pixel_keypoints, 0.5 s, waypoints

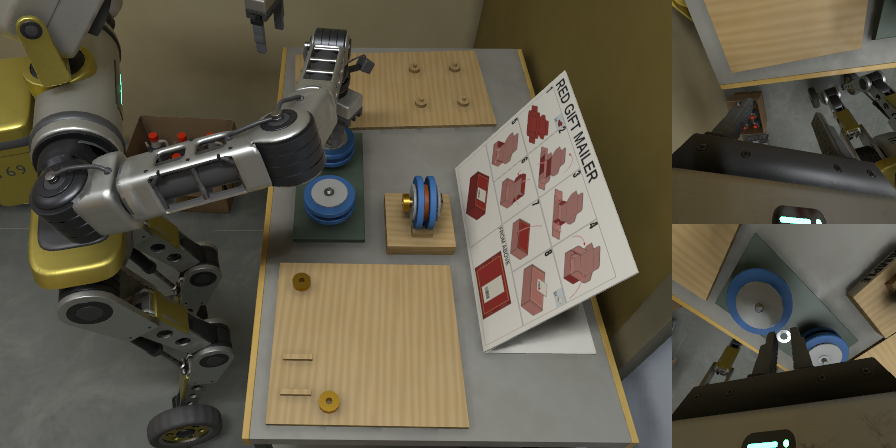R -10 -169 1114, 0 60 80, 81 47 -35, 19. L -147 -423 1271, 0 60 80, -36 75 -56, 83. Base. Camera 909, 0 -60 -80

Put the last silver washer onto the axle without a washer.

R489281520483348517496357519 L429146500 B500500500
